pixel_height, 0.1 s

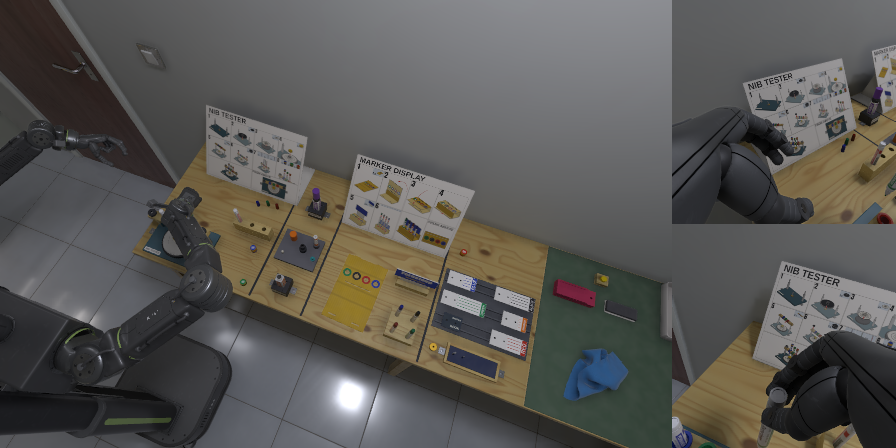R -506 1119 632, -46 87 18, 36 0 93, 9, tips 13 25 105, 20 46 106, 5 47 106, -8 36 49, -18 35 44. L -711 1032 747, 52 76 -38, -58 0 -81, 41, tips 13 -13 105, 20 -66 106, 5 -66 105, -9 -34 55, -18 -32 50. Base. Camera 1382, 0 90 44, 100 0 0

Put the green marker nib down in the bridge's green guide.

R165201259500500501491t501509498i499495498m500496498r500499501l500500500 L116157350t500501500i500500500m500500500r500500500l500500500 B500500500
